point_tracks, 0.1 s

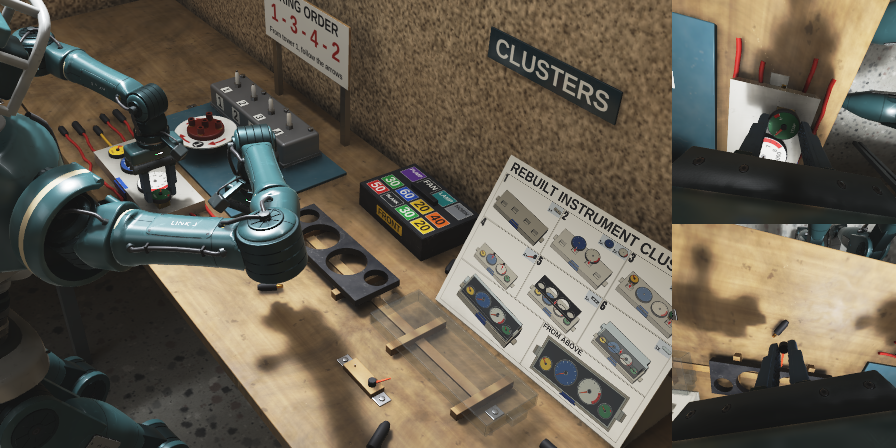R -134 32 1491, 0 79 61, -85 -32 41, 12. L -364 -66 1716, -1 80 60, -83 33 -46, 42. Base. Camera 1049, 0 -79 -61
0: (256.3, 186.6, 1.418)
1: (267.7, 244.0, 1.485)
2: (253.0, 238.1, 1.498)
10: (152.1, 141.3, 1.644)
11: (145.2, 195.9, 1.702)
12: (172.9, 186.5, 1.730)
base: (0.000, 0.000, 0.000)

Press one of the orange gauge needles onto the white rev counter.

0: (256.2, 186.7, 1.417)
1: (264.8, 243.0, 1.487)
2: (255.6, 239.2, 1.495)
10: (152.3, 143.7, 1.648)
11: (148.1, 197.4, 1.708)
12: (170.8, 189.7, 1.731)
